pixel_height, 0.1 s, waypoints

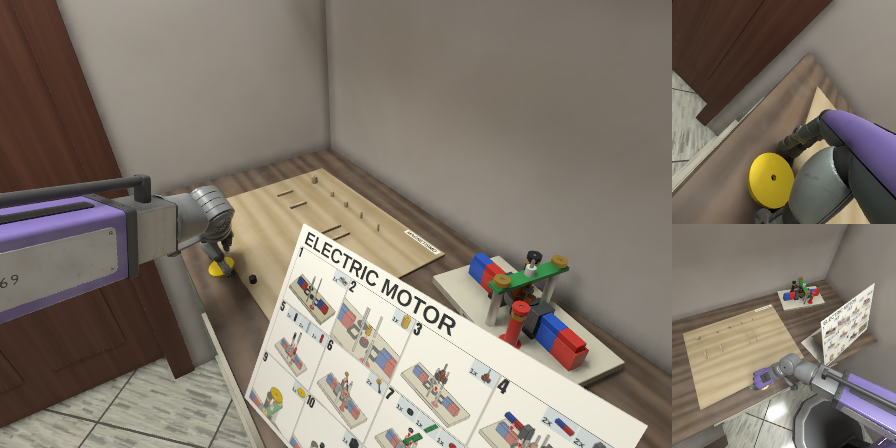R -275 561 678, 13 99 8, -55 0 84, 68, tips 15 6 122, 24 89 123, 6 90 123, -8 32 78, -18 32 70. Base. Camera 584, -2 57 82, 100 3 0

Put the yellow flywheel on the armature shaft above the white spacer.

R219261023500500500499t500501500i500499500m500500500r500500499l501500500 B500500500
